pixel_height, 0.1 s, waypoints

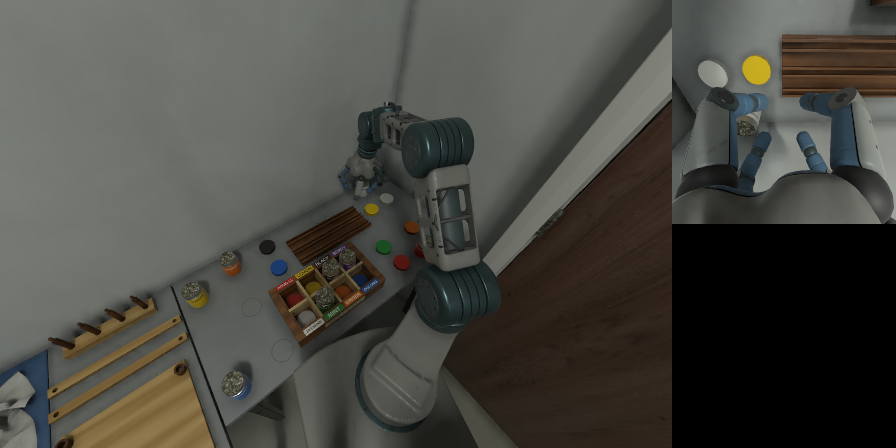R 78 629 691, -10 99 12, -98 -11 15, 62, tips 0 -41 157, 41 0 158, 0 40 158, -40 0 157. Base. Camera 757, 0 77 64, 100 0 0

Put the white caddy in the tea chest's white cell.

R362177127504500502499t500500500i500500500m500501500r500500500 B500500500
